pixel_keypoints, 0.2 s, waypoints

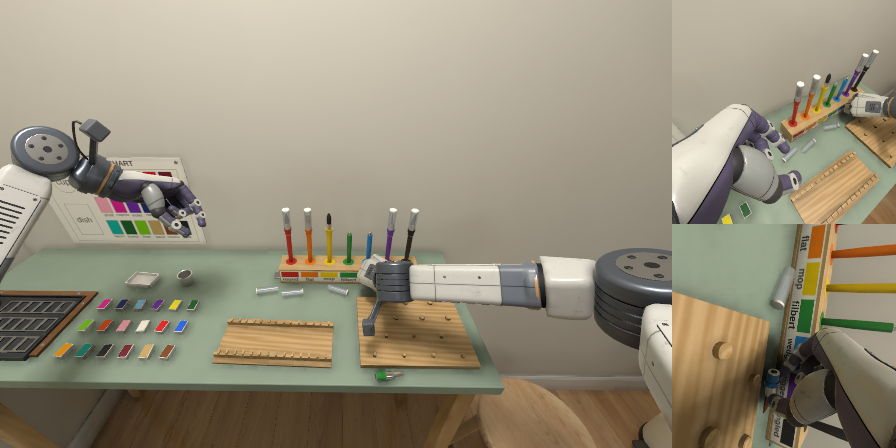R 125 158 732, 51 37 78, -73 -30 62, 13, tips 15 28 124, 15 68 126, 6 44 74, -10 40 66, -22 39 59. L -273 2 538, 56 80 21, -32 44 -84, 13, tips 15 -27 124, 15 -66 126, 6 -43 74, -10 -40 66, -21 -39 60. Base. Camera 557, 0 -84 -55

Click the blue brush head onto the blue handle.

R527578506550597508543591502t500504500i500495500m500500500r500500500l500500500 L312422500349507495364494504t500501500i500500500m500500500r500500500l500500500 B500500500
